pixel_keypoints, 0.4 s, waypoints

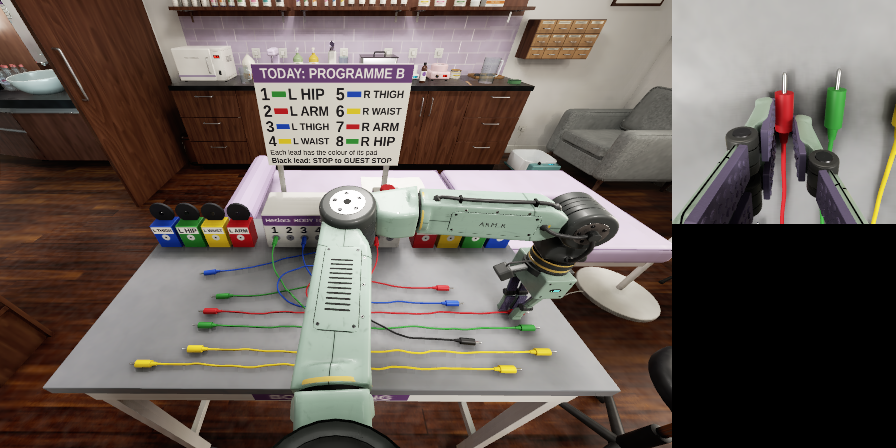R 390 185 547, 4 78 63, 0 63 -78, 12. Base. Head 0 39. Camera 511, 0 -78 -63

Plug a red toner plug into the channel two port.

R684497477656556474663566492
